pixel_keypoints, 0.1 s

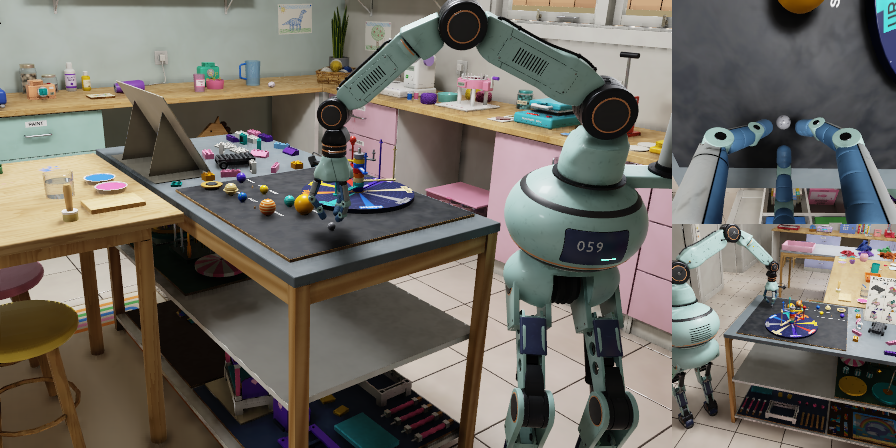R -8 -26 1608, -2 94 34, 99 -2 12, 30, tips 0 -24 147, 20 12 146, -20 11 146. Base. Camera 1331, 2 -94 -34

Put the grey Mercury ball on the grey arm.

R495422504486491504503491503t500500500i501501500m499501500
